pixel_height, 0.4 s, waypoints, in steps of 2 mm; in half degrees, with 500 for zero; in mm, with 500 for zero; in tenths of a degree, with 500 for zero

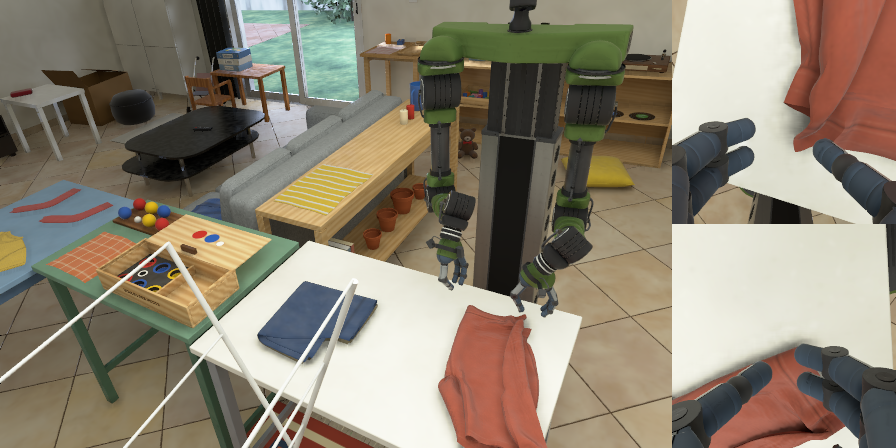R 264 965 1196, 13 99 -8, 72 -3 69, 17, tips 0 -17 145, 12 16 147, -12 16 146. L 467 1001 1099, 0 100 0, -96 0 27, 42, tips 0 30 146, 12 -29 147, -12 -29 147. Base. Camera 1852, -5 52 85, 100 9 0

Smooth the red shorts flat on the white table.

R456288441495490496503t500498501i500502500m500501500 L527307419500510500501t500500500i500500500m500500500 B500500500
